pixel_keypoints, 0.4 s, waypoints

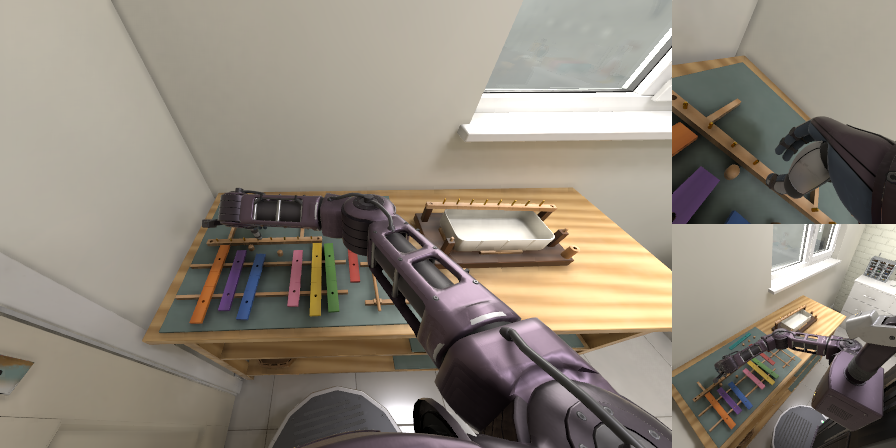R -216 20 644, -1 68 73, -3 -73 68, 25, tips 13 21 104, 20 58 105, 6 58 105, -9 34 55, -18 33 50. Base. Head -13 47. Camera 552, 0 -68 -73

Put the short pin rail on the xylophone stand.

R418479555427533544430513551t500500500i500500500m500500500l500500500 B500500500 E500500
